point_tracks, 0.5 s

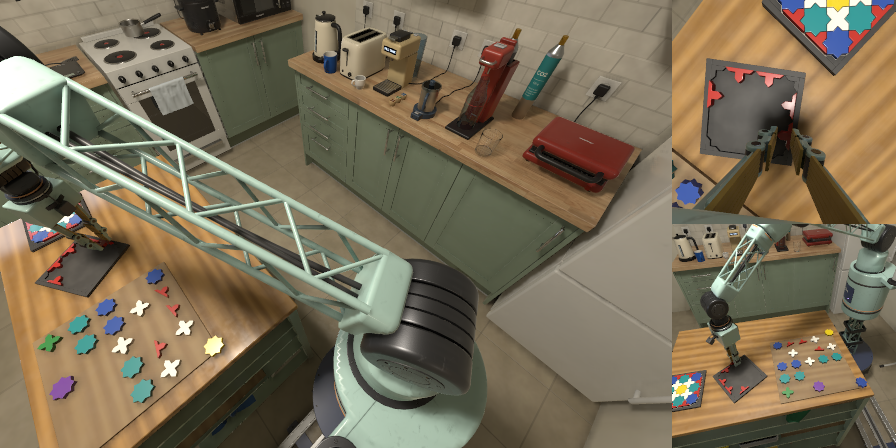R -811 56 906, 0 58 81, 23 -79 57, 27. Base. Camera 821, 0 -58 -81
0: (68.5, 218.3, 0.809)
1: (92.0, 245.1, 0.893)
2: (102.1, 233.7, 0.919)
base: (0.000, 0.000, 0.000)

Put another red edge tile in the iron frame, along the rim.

0: (71.9, 220.8, 0.819)
1: (96.0, 245.7, 0.906)
2: (103.6, 237.0, 0.927)
